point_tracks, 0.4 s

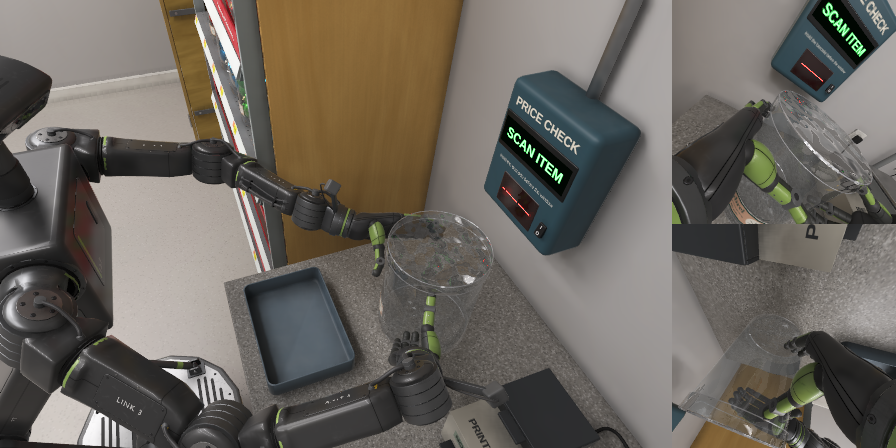R 158 167 804, 19 -66 73, -2 74 68, 96, tips 15 -9 123, 21 105 125, 4 108 125, -12 106 122, -28 104 102. L 149 62 878, 59 73 -35, -80 45 -40, 96, tips 15 36 106, 21 -132 106, 4 -130 108, -12 -131 105, -31 -125 83. Camera 835, 0 -70 -71
0: (422.2, 381.0, 0.717)
1: (430.8, 297.7, 0.765)
2: (420.7, 337.2, 0.843)
3: (0.015, -0.009, 0.123)
4: (0.021, 0.105, 0.125)
5: (0.004, 0.108, 0.125)
6: (-0.012, 0.106, 0.122)
7: (-0.028, 0.104, 0.102)
10: (374.2, 210.1, 0.920)
11: (390.1, 270.2, 0.854)
12: (434.5, 241.4, 0.901)
13: (0.015, 0.036, 0.106)
14: (0.021, -0.132, 0.106)
15: (0.004, -0.130, 0.108)
16: (-0.012, -0.131, 0.105)
17: (-0.031, -0.125, 0.083)

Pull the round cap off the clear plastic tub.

0: (422.7, 374.4, 0.721)
1: (430.7, 291.2, 0.764)
2: (421.3, 329.0, 0.846)
3: (0.017, -0.025, 0.116)
4: (0.021, 0.106, 0.124)
5: (0.004, 0.100, 0.127)
10: (373.7, 216.4, 0.915)
11: (386.5, 277.5, 0.848)
12: (433.1, 250.5, 0.894)
13: (0.015, 0.036, 0.107)
14: (0.017, -0.110, 0.117)
15: (0.003, -0.125, 0.111)
16: (-0.013, -0.130, 0.105)
17: (-0.031, -0.125, 0.084)
